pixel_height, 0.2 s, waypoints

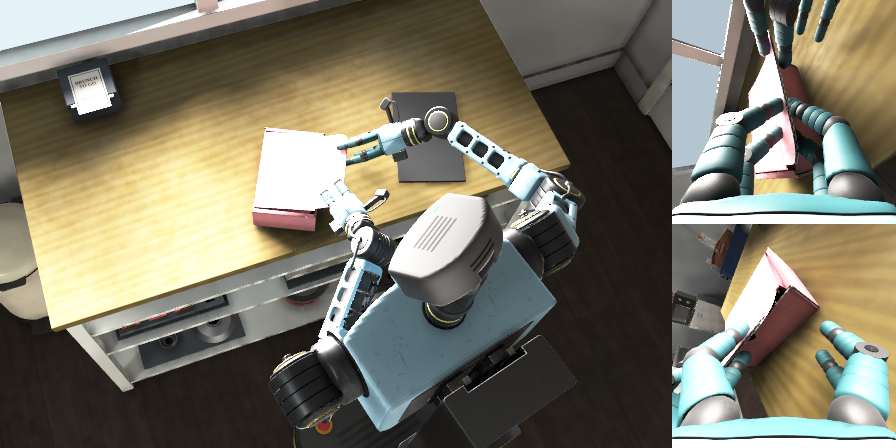R 111 1523 896, -87 48 -6, 35 71 62, 73, tips 19 -43 131, 19 45 131, -19 46 131, -19 -47 131. L 70 1495 780, -33 47 82, 53 81 -25, 0, tips 19 7 130, 19 -7 130, -19 -7 131, -19 7 131. Base. Camera 1600, 5 91 42, 100 -5 0

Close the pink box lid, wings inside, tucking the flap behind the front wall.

R364143093507495499499t500501500i500500500m500500500r500501501 L332188105500500500500t500485492i500521488m500525485r500475484 B500500500
